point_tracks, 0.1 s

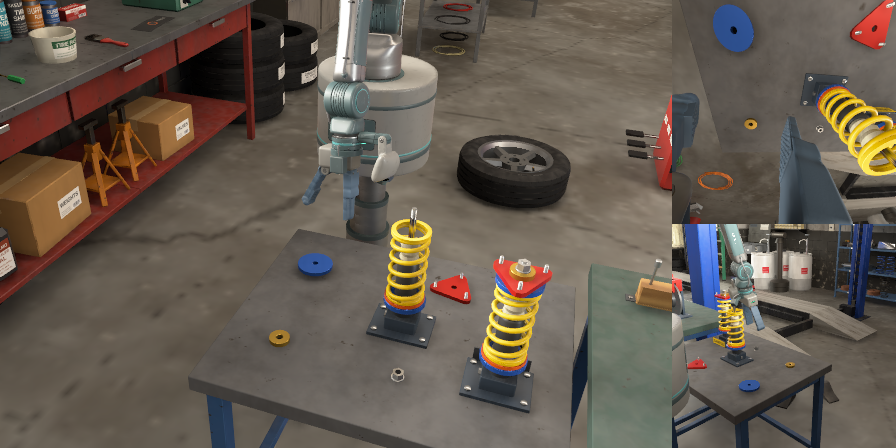R 23 -24 1411, 0 95 31, 86 16 -48, 90. Base. Camera 972, 3 -85 -53
0: (345.7, 158.9, 1.374)
1: (324.0, 208.5, 1.438)
2: (367.2, 216.1, 1.385)
base: (0.000, 0.000, 0.000)

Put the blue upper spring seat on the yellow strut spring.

0: (346.9, 163.4, 1.396)
1: (322.8, 211.5, 1.457)
2: (364.8, 221.0, 1.403)
